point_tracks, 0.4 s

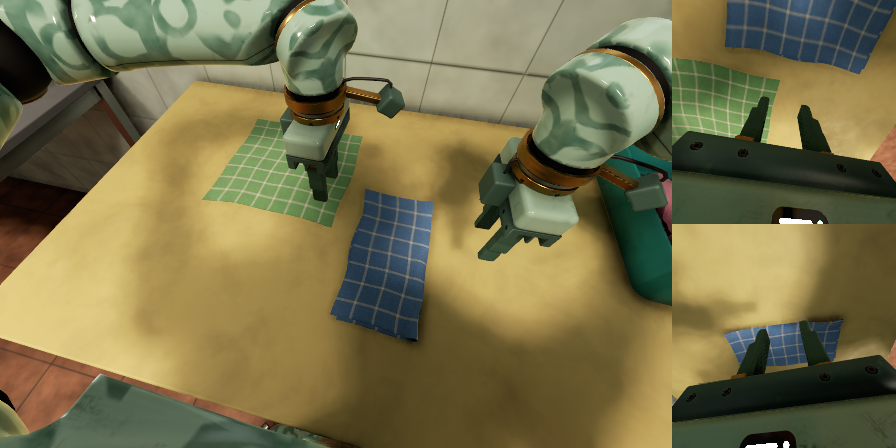R 202 17 398, -4 56 83, -18 81 -56, 40. L -16 -64 449, 5 58 81, -30 79 -54, 39. Base. Head 15 55. Camera 1245, 0 -57 -82
0: (541.6, 172.4, 0.299)
1: (484.0, 217.7, 0.415)
2: (488.9, 255.1, 0.381)
10: (316.6, 109.8, 0.351)
11: (318.3, 194.9, 0.433)
12: (330.7, 167.4, 0.465)
base: (0.000, 0.000, 0.000)
head: (0.261, 0.959)

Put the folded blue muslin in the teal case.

0: (541.0, 167.0, 0.302)
1: (485.3, 213.6, 0.418)
2: (487.5, 249.9, 0.385)
10: (313.0, 111.4, 0.348)
11: (316.4, 197.3, 0.429)
12: (327.0, 169.2, 0.462)
head: (0.260, 0.958)
